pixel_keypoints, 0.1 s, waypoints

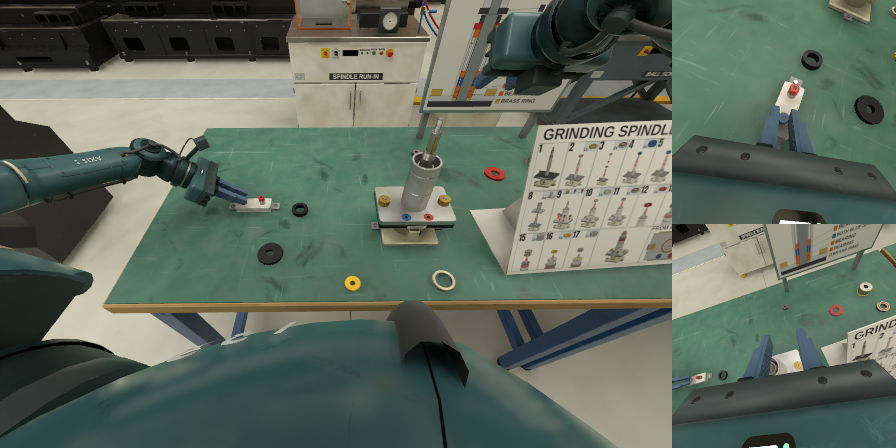R 242 -215 388, 6 -17 98, 100 7 -5, 34. L -241 -69 662, 73 33 61, 19 75 -63, 14. Base. Head 15 50. Camera 502, 0 -64 -77

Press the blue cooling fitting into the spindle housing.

R724219497642283498679286498 L344395421398436431399425425 B500500500 E498499
